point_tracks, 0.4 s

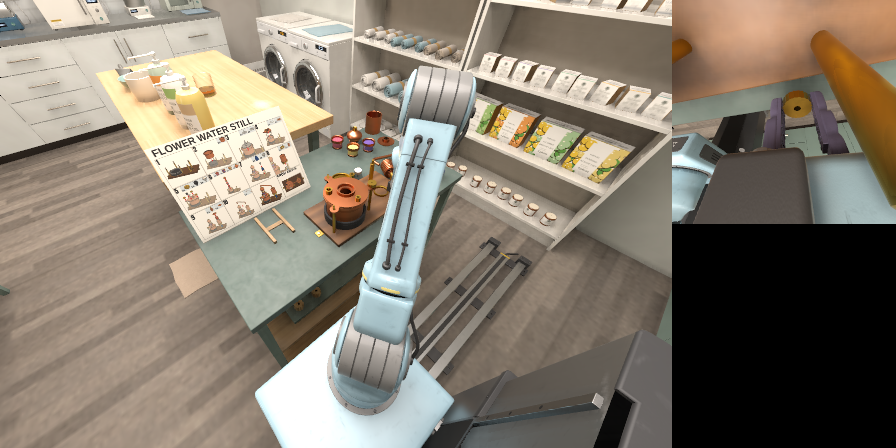R 204 -55 857, 0 66 75, 76 -49 43, 26. Base. Camera 643, 0 -66 -75
0: (402.1, 178.8, 0.767)
1: (390.6, 210.0, 0.847)
2: (399.7, 203.7, 0.867)
base: (0.000, 0.000, 0.000)

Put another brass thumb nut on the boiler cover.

0: (401.3, 155.7, 0.711)
1: (392.9, 190.0, 0.796)
2: (395.0, 186.3, 0.808)
